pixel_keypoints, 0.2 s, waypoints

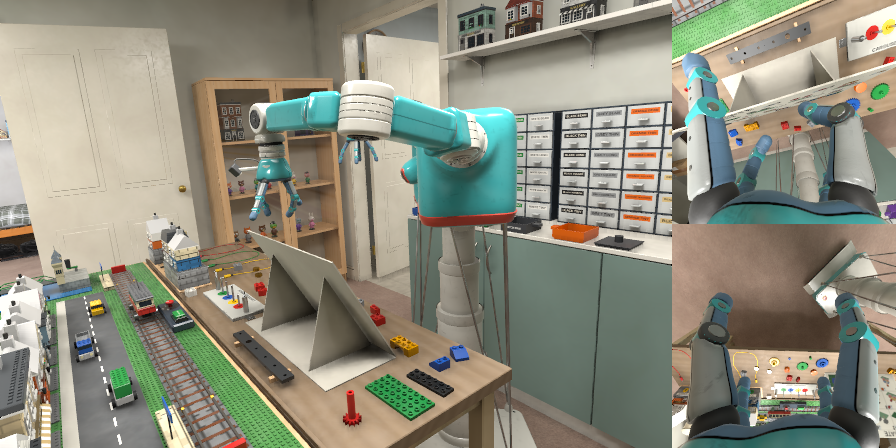R 89 -258 1660, 7 98 21, -14 22 -97, 126, tips 0 -73 123, 72 0 123, 0 72 123, -72 0 123. L -137 -28 974, 7 97 22, -87 -5 48, 45, tips 0 29 123, 90 0 114, 0 -29 123, -90 0 114. Base. Camera 1269, -8 -97 -22

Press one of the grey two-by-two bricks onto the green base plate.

R519358500522401500519405500 L436404501430480502454481499t500500500i504500496m500500500r496500496 B525502444
